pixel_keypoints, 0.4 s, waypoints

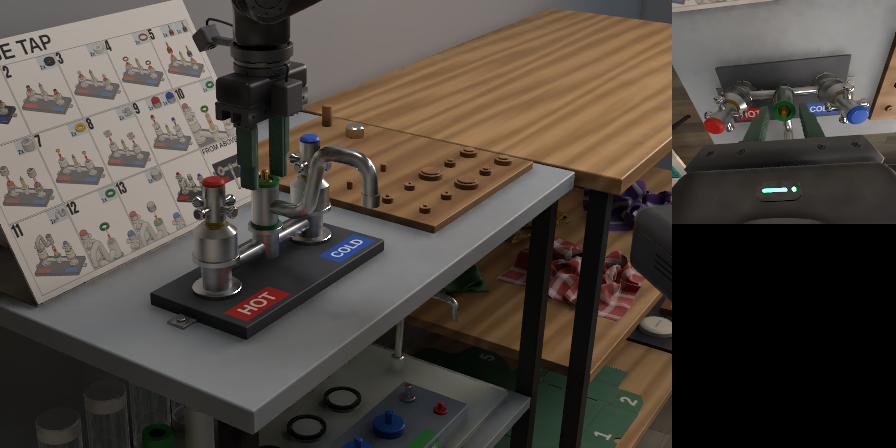R -83 -60 1176, -1 92 40, 56 -32 76, 43. Base. Camera 546, 1 -92 -40

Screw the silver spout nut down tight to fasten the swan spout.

R427242497412405496444383498 B500500500
